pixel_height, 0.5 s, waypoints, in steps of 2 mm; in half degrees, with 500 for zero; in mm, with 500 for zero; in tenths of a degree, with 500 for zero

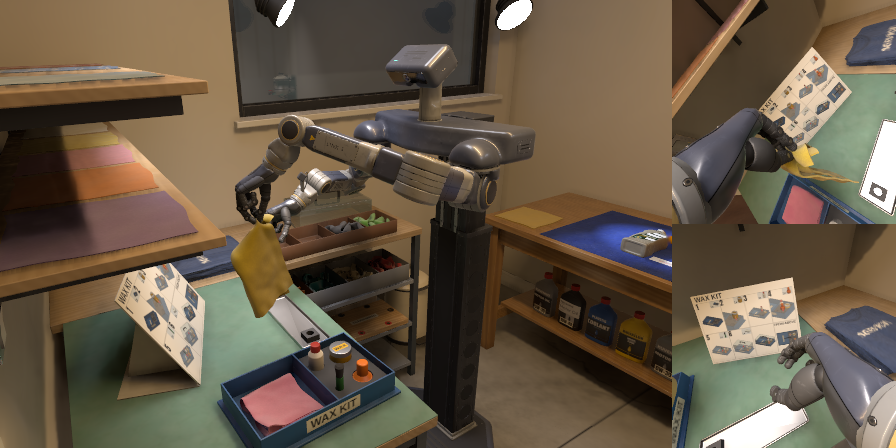R -207 544 1334, -12 71 -69, -99 0 17, 36, tips 15 21 124, 23 72 125, 6 72 125, -10 40 66, -21 39 60. L -202 379 1068, 0 100 0, 100 0 -8, 0, tips 14 -40 125, 27 -48 125, 6 -52 126, -10 -43 56, -22 -42 51. Base. Camera 1576, -1 35 94, 100 3 0

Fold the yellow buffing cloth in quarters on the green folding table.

R272237516500500500501t500500500i500501500m500500500r500500500l500499500 L255216598t504468485i493512494m499515492r500500500l500500500 B500500500
